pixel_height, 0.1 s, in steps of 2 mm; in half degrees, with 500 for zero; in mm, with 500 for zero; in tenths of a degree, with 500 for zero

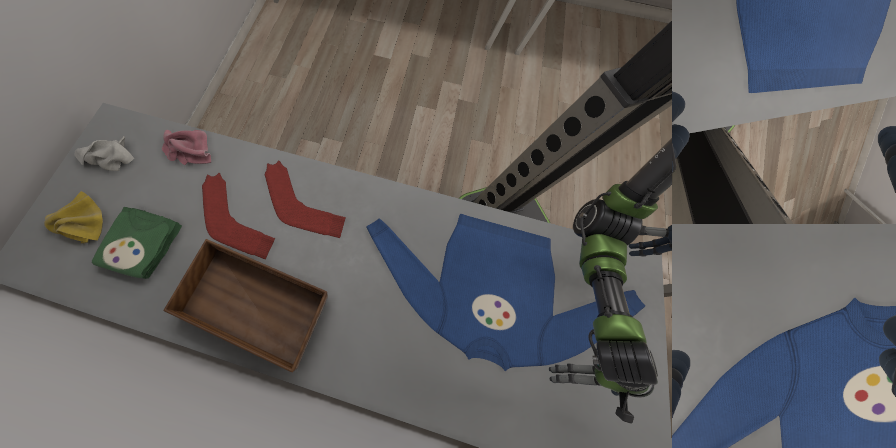R 621 852 -106, 2 98 -20, -96 7 26, 125, tips 0 -72 146, 12 70 147, -12 70 147. L 821 837 254, -53 84 15, -81 -55 22, 125, tips 0 72 146, 12 -70 147, -12 -70 147. Base. Camera 1835, 1 94 34, 100 -1 0

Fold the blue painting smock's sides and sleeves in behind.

R579379486502500500480t500512499i500489499m500489499 L617239493499500495480t500488500i500512500m500512500 B500500500
